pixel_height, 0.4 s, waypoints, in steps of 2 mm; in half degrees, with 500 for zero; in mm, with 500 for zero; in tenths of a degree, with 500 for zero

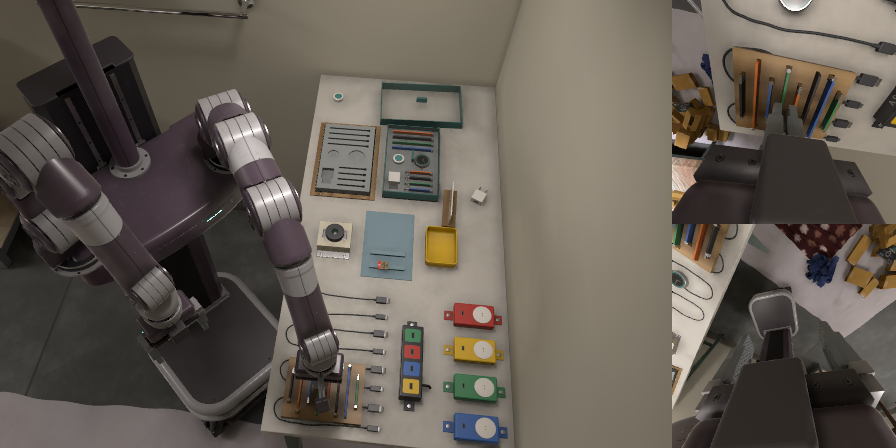R -308 1093 438, 0 100 0, -75 0 -66, 94. L -37 1267 410, -1 100 0, 100 1 -10, 8. Base. Camera 2146, 0 84 54, 100 0 0

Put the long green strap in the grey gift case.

R179338526500500500500 L318385427499500500501 B500500500
